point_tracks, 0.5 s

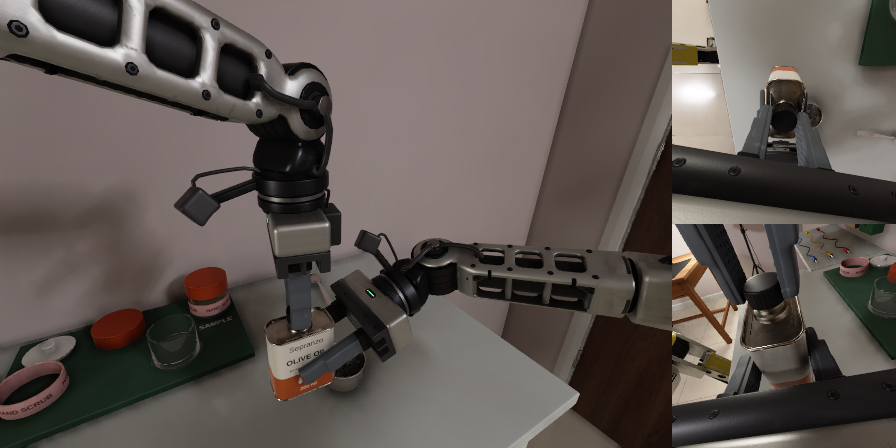R -39 156 370, -84 47 -25, -44 -34 83, 44. L -42 91 342, 0 92 38, -27 -37 89, 26. Base. Camera 426, 0 -92 -38
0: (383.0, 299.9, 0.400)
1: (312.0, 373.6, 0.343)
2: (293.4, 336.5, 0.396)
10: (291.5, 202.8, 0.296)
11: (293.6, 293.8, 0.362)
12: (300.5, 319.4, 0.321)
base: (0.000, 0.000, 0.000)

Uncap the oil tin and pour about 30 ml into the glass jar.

0: (383.0, 299.6, 0.400)
1: (310.3, 369.7, 0.348)
2: (294.7, 338.5, 0.393)
10: (289.7, 172.8, 0.285)
11: (293.9, 278.8, 0.339)
12: (297.4, 288.9, 0.322)
